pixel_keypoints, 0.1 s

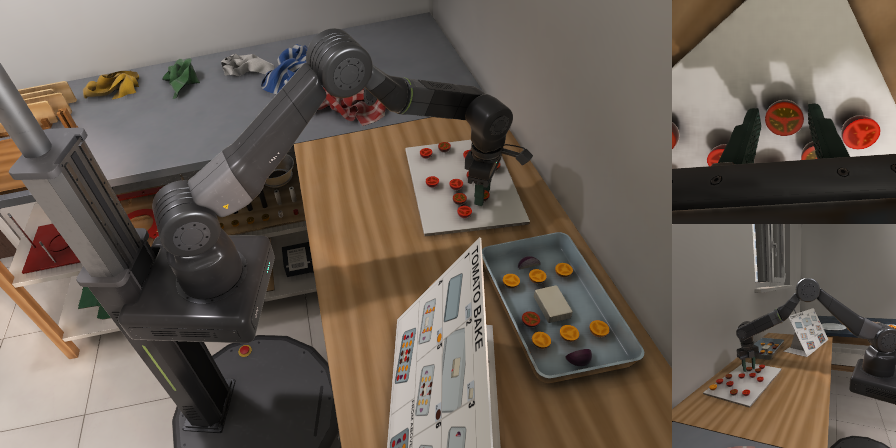R 361 -74 1291, 13 69 71, -47 67 -57, 44. Base. Camera 938, -13 -70 -71

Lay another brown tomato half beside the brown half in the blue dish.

R648397500647445497641464503 B500500500
